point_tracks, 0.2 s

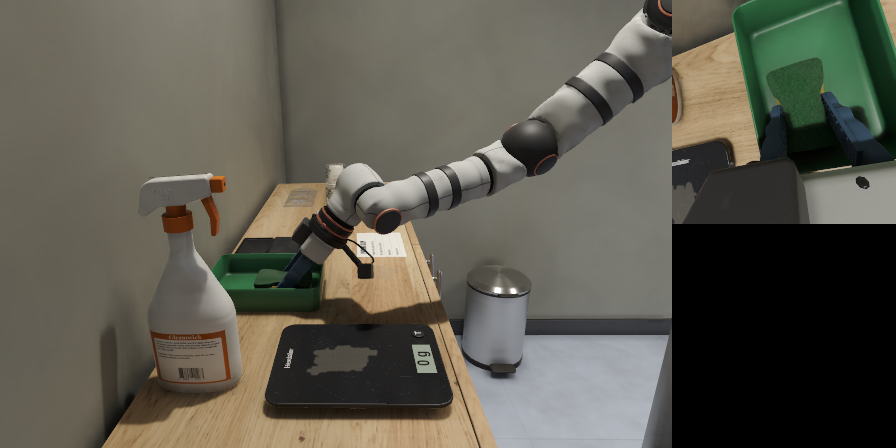R -85 103 746, -60 75 28, 3 -33 95, 45. Camera 372, -3 -95 -32
0: (326.9, 230.9, 0.713)
1: (282.1, 293.2, 0.716)
2: (287.5, 275.7, 0.777)

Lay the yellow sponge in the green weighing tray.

0: (327.2, 232.9, 0.714)
1: (282.6, 294.8, 0.718)
2: (287.8, 277.6, 0.777)
